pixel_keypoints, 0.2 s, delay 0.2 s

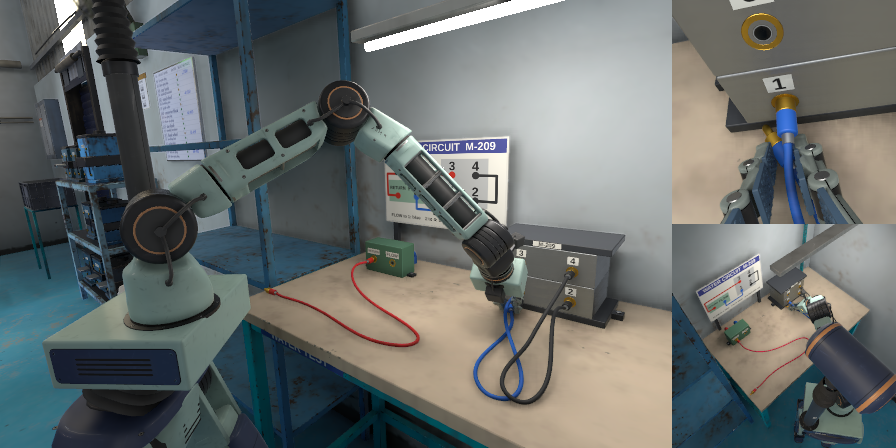R 402 186 888, 46 54 71, 81 8 -59, 18. Camera 426, -6 -97 -22

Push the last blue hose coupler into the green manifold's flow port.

R656589484659620481669623493
